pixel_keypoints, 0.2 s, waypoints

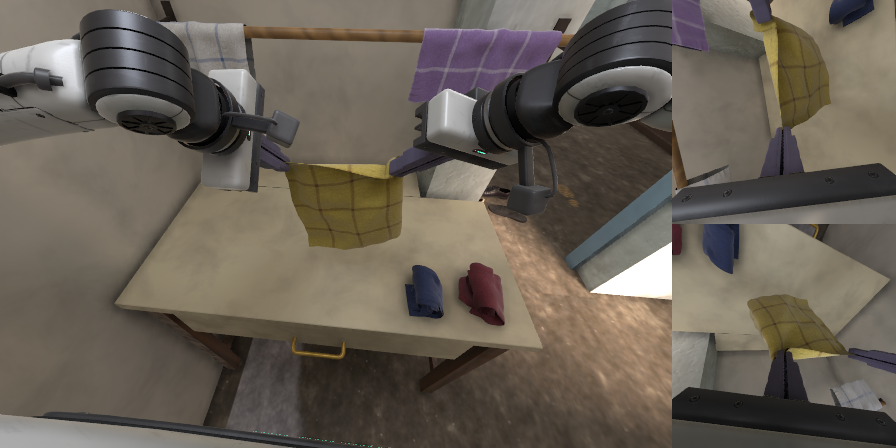R 105 -94 420, -36 6 93, -93 -12 -35, 2. L -96 -105 437, 17 0 99, -8 100 1, 2. Base. Head 6 49. Camera 1358, 0 -66 -75

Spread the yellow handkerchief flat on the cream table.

R620373497568417500554412496 L407376502444415501445401501 B500500500
